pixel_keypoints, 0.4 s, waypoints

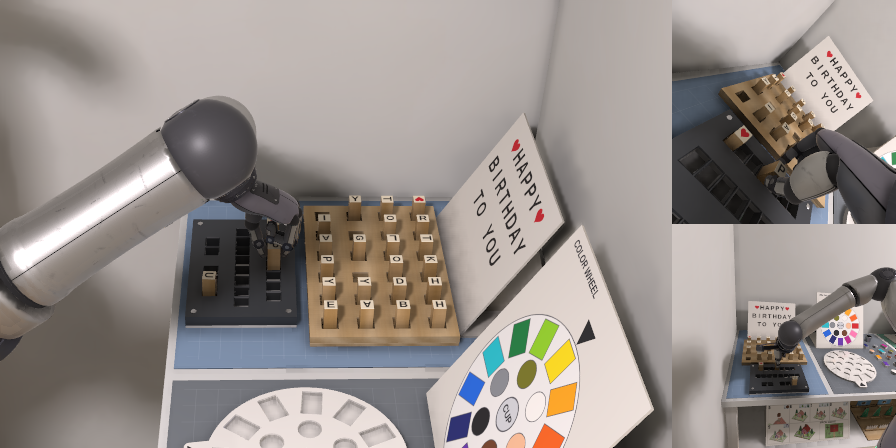R -79 32 1433, -5 80 60, 100 2 6, 5, tips 13 27 104, 13 51 105, 5 37 56, -8 35 50. Base. Camera 927, 4 -80 -60

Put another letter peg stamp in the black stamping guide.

R439428503430544503445543503t501505498i501495499m500500501r500500500 B500500500
